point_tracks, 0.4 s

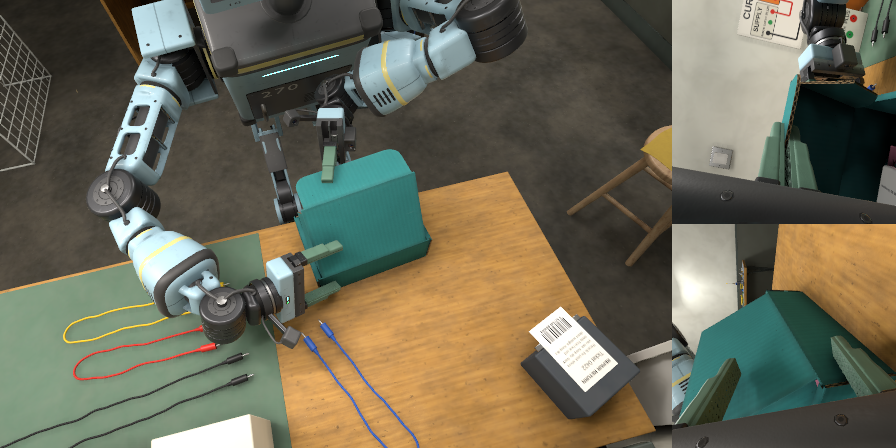R -4 81 723, 84 -31 45, -3 80 60, 91. L -14 -81 703, -8 85 -52, 8 53 85, 2. Base. Camera 763, -7 -49 -87
0: (272.9, 293.0, 0.669)
1: (333.5, 244.2, 0.690)
2: (331.7, 288.4, 0.756)
10: (332.4, 128.6, 0.766)
11: (327.6, 181.4, 0.713)
12: (326.4, 173.6, 0.694)
base: (0.000, 0.000, 0.000)

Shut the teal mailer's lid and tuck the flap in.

0: (273.2, 292.6, 0.669)
1: (333.3, 243.6, 0.690)
2: (331.7, 287.4, 0.757)
10: (336.9, 153.5, 0.811)
11: (329.9, 190.9, 0.725)
12: (327.6, 181.5, 0.713)
base: (0.000, 0.000, 0.001)
